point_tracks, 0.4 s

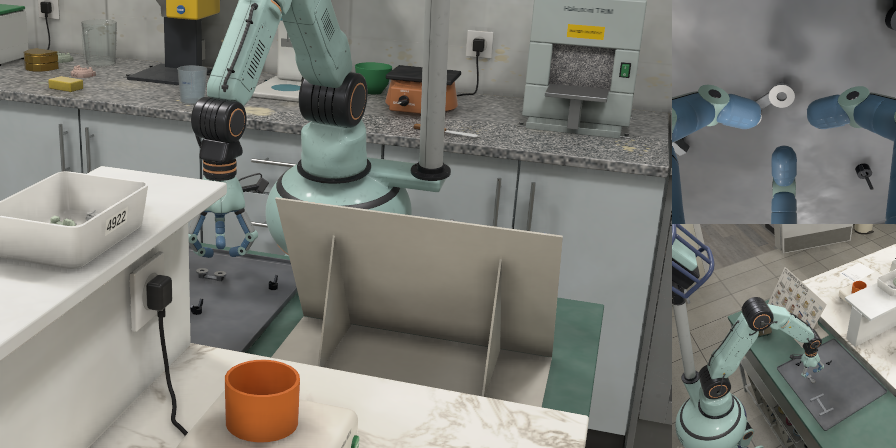R -210 54 1800, -2 94 35, 14 35 -93, 34, tips 0 -25 132, 22 13 133, -22 13 133. Base. Camera 741, 3 -94 -35
0: (219.2, 190.2, 1.759)
1: (219.8, 247.1, 1.825)
2: (220.7, 258.2, 1.775)
3: (0.000, -0.025, 0.132)
4: (0.022, 0.013, 0.133)
5: (-0.022, 0.013, 0.133)
base: (0.000, 0.000, 0.000)

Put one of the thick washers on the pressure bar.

0: (218.6, 198.4, 1.765)
1: (218.5, 254.9, 1.831)
2: (219.8, 266.0, 1.782)
4: (0.021, 0.012, 0.133)
5: (-0.021, 0.012, 0.133)
